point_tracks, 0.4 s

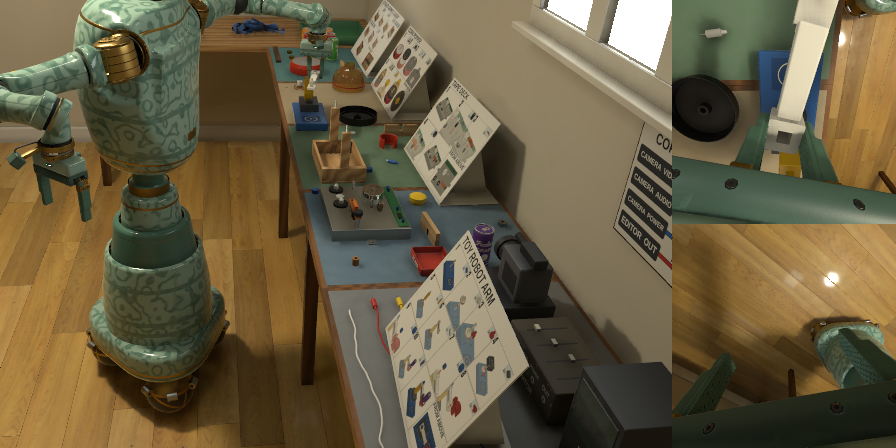R -572 -37 1480, -5 86 50, -85 -30 44, 110. L -75 -541 2524, -6 86 50, -99 -9 5, 31. Base. Camera 982, 6 -87 -50
0: (57.0, 153.9, 1.420)
1: (86.7, 214.7, 1.452)
2: (44.9, 196.9, 1.508)
10: (315.9, 40.6, 2.464)
11: (307.4, 73.0, 2.526)
12: (321.4, 74.2, 2.523)
base: (0.000, 0.000, 0.000)

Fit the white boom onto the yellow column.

0: (57.0, 153.9, 1.420)
1: (86.7, 214.7, 1.452)
2: (45.0, 196.9, 1.508)
10: (310.8, 28.2, 2.528)
11: (303.7, 60.4, 2.586)
12: (314.7, 60.8, 2.591)
